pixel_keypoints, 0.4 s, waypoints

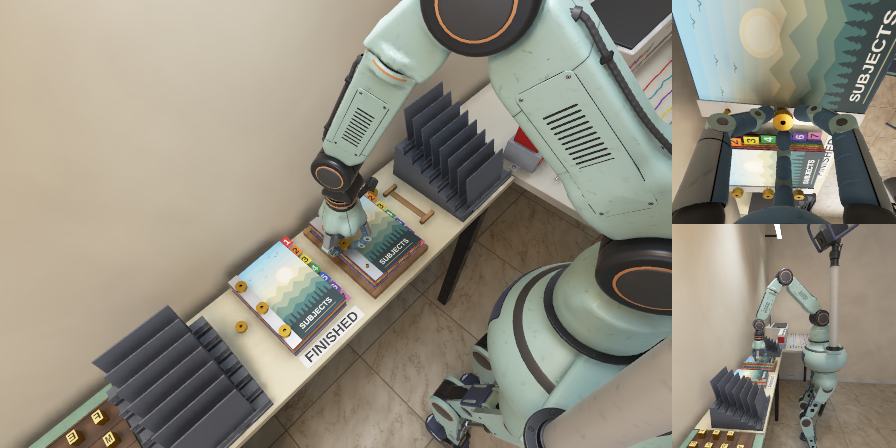R 19 40 862, 6 56 82, 32 77 -55, 28, tips 0 -22 146, 19 11 147, -19 11 147. Base. Camera 803, -6 -57 -82

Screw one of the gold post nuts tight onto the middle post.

R505477500500519494515533506t500501501i499500500m500500500 B499500500
